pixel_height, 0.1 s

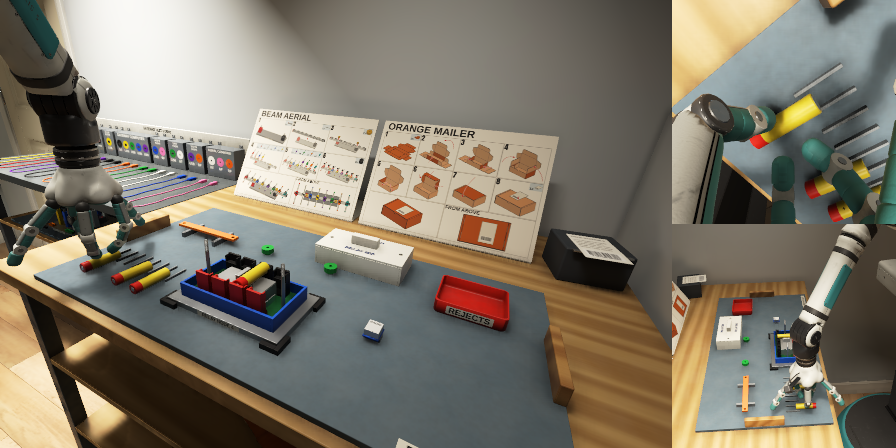R -420 288 533, -1 100 -2, 89 0 -45, 29, tips 0 -24 146, 104 -34 136, 13 17 146, -14 17 146, -104 -34 136. Base. Camera 338, 2 38 92, 100 -5 0

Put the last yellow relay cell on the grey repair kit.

R098237069501500501501t500501500i507498494m501500500r500500500l493498494 B500500500
